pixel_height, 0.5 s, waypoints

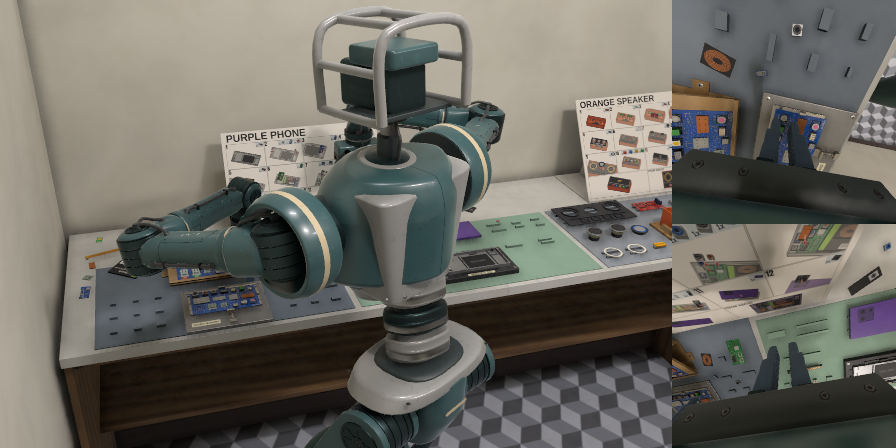R 57 793 1651, -1 100 0, 96 1 27, 15. L -195 900 1403, 0 100 0, 27 0 -96, 12. Base. Camera 953, 0 48 88, 100 -1 0

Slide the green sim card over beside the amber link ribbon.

R356185160500502500500 L247266074500500500500 B500500500
